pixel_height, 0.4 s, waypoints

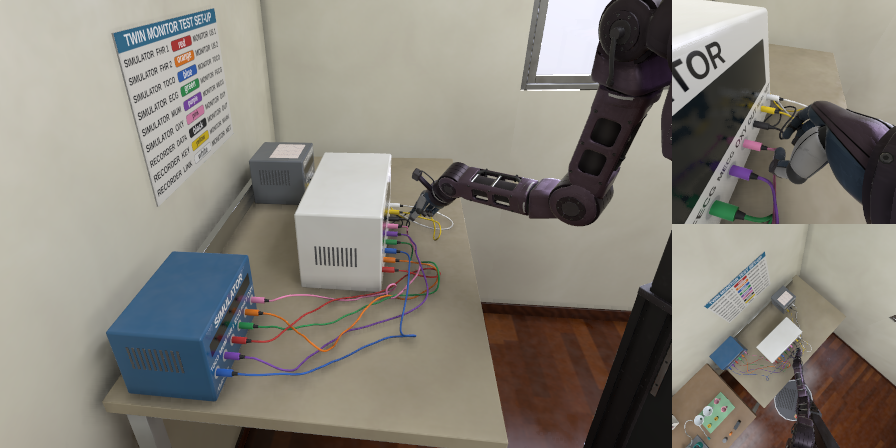R 171 584 1048, -56 83 6, 28 12 95, 7, tips 15 25 90, 15 54 92, 6 37 62, -8 33 56, -18 33 50. Base. Camera 666, -2 49 87, 100 4 0

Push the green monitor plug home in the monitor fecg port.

R408235078487485492501t500500500i500500500m500500500r500500500l500501500 B500500500
